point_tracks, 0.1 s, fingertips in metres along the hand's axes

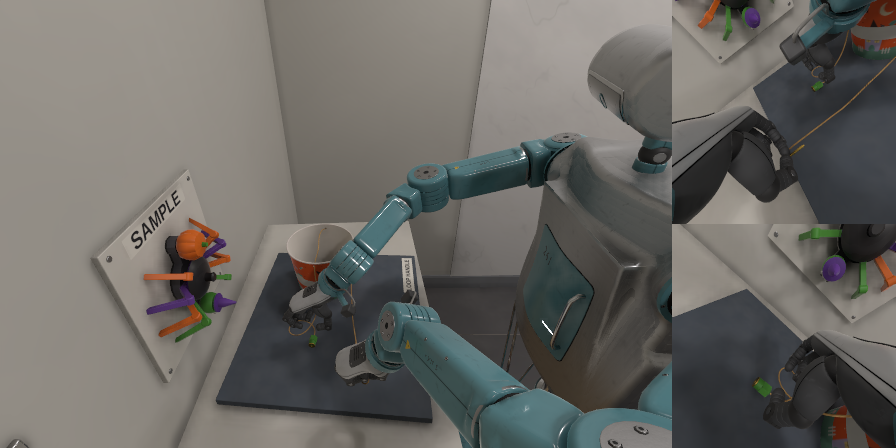R -61 247 794, 7 84 54, -99 -2 15, 18, tips 17 24 106, 17 70 107, 7 44 74. L 60 291 632, 29 71 64, 95 -17 -25, 0, tips 18 -38 106, 20 -51 108, 6 -45 64. Base. Camera 686, -7 -84 -54
0: (303.2, 290.7, 0.730)
1: (317.0, 328.7, 0.791)
2: (301.3, 327.6, 0.797)
3 thumb: (0.017, 0.024, 0.106)
4 index: (0.017, 0.070, 0.107)
5 middle: (0.007, 0.044, 0.074)
10: (350.0, 348.0, 0.556)
11: (372.2, 378.3, 0.630)
12: (361.8, 378.9, 0.635)
13 thumb: (0.018, -0.038, 0.106)
14 index: (0.020, -0.051, 0.108)
15 middle: (0.006, -0.045, 0.064)
base: (0.000, 0.000, 0.000)

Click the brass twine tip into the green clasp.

0: (303.2, 290.5, 0.730)
1: (316.9, 328.6, 0.791)
2: (301.4, 327.5, 0.797)
3 thumb: (0.017, 0.024, 0.107)
5 middle: (0.007, 0.044, 0.073)
13 thumb: (0.018, -0.041, 0.105)
14 index: (0.020, -0.047, 0.105)
